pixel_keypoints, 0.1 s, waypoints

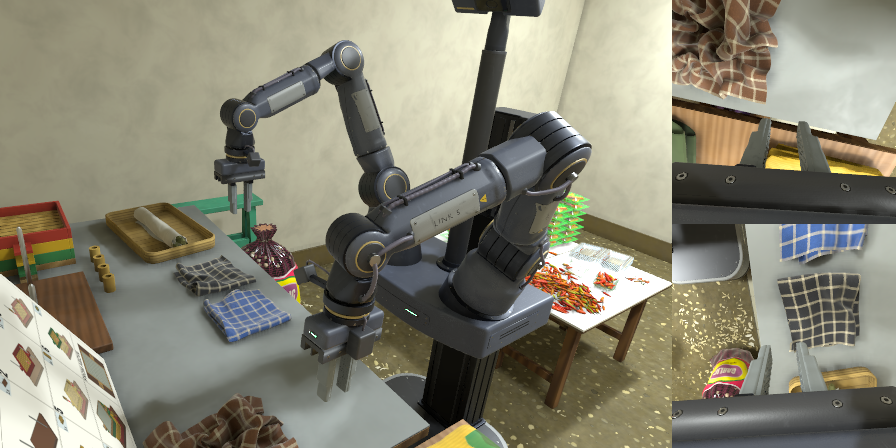R -234 -41 1155, -7 92 39, -80 18 -57, 25. L -2 234 683, -14 93 34, 74 -13 66, 27. Base. Camera 1390, 7 -92 -39

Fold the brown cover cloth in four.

R409413458419483462399489457 L507643499508739502482760496 B500500500
